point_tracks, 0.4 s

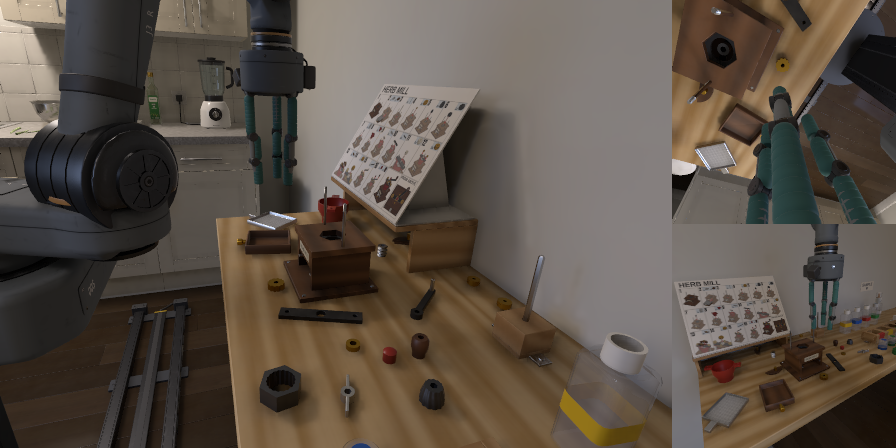R -108 -88 668, -4 93 37, -2 37 -93, 43. Base. Camera 381, 4 -93 -36
0: (272.0, 102.4, 0.624)
1: (276.5, 169.3, 0.697)
2: (270.6, 178.0, 0.639)
base: (0.000, 0.000, 0.000)

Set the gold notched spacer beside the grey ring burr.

0: (273.1, 165.6, 0.648)
1: (277.3, 224.1, 0.720)
2: (270.9, 237.0, 0.662)
